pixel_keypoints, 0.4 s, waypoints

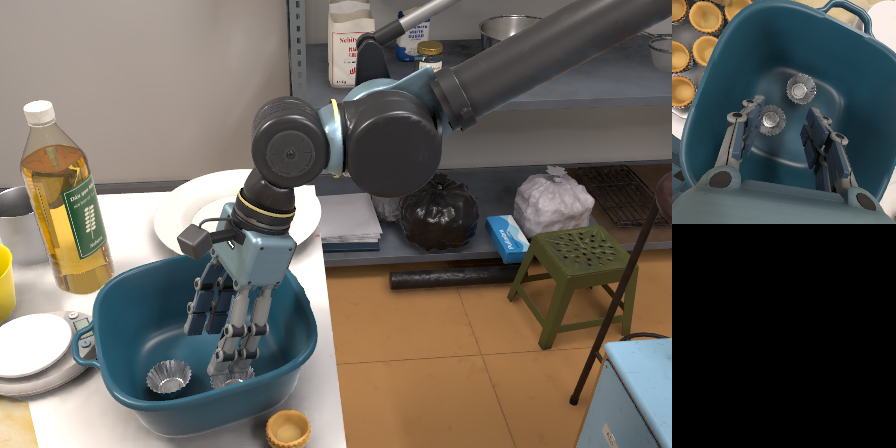R -135 133 753, -35 86 37, -52 -51 69, 60. Camera 621, 0 -82 -58

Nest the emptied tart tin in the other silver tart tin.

R420551486393714485375644492
